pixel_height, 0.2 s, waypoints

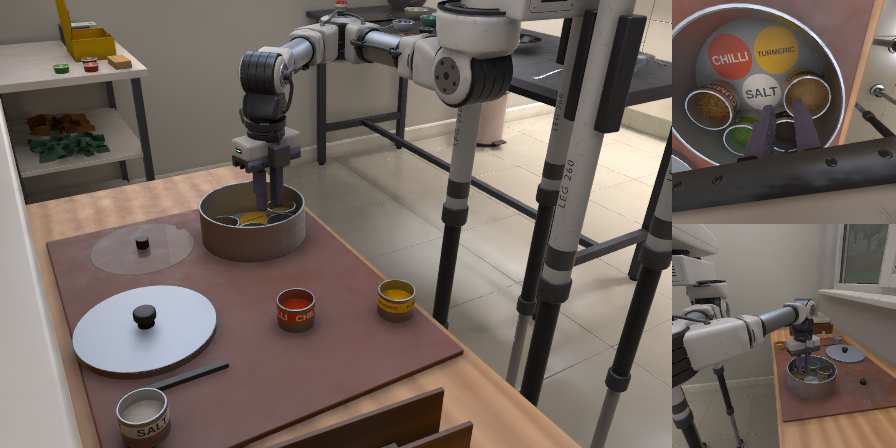R -113 460 936, 0 100 0, 74 0 68, 20. Base. Camera 534, 1 48 88, 100 -1 0

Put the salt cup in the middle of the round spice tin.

R262192103500501500500 B500500500
